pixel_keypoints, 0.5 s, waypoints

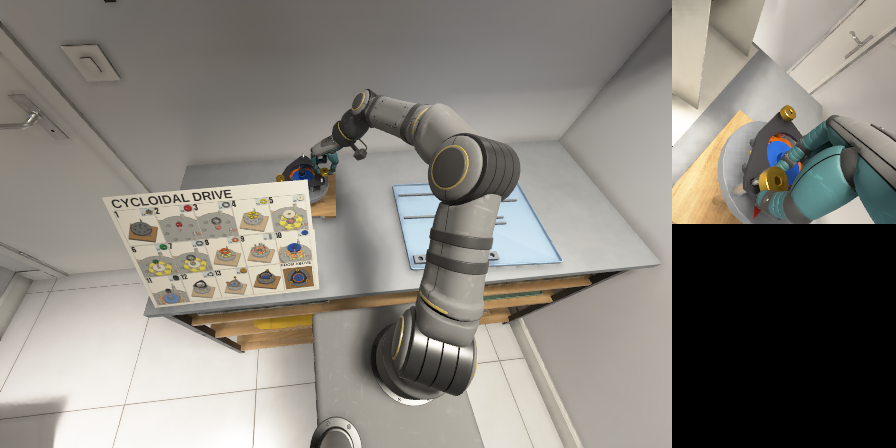R -33 -147 740, 0 56 83, -99 -10 6, 11, tips 13 22 104, 13 54 105, 6 37 53. Base. Head -6 57. Camera 689, 0 -55 -83

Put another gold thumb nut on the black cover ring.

R482367498488421499481420498t500515496i502486495m500500500 B500500500
